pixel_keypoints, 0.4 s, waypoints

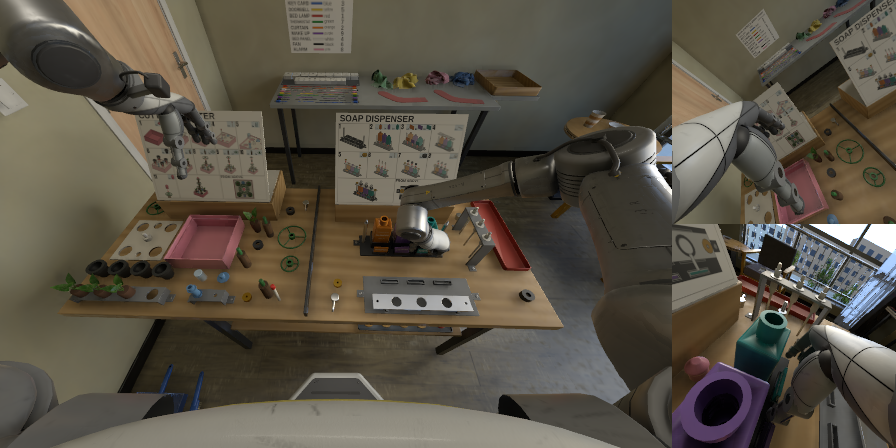R 309 83 770, 1 46 89, 100 5 -4, 58, tips 11 3 135, 16 107 136, 7 47 80, -11 44 70. L -285 -144 461, 0 64 77, 0 77 -64, 104, tips 9 10 133, 25 -112 135, 6 -113 135, -11 -113 131. Base. Head 0 50. Camera 688, 0 -64 -77

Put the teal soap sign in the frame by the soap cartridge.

R600513503572534503603536501t497475493i500505499m500500500r500500500 L328299501 B500501500 E500500
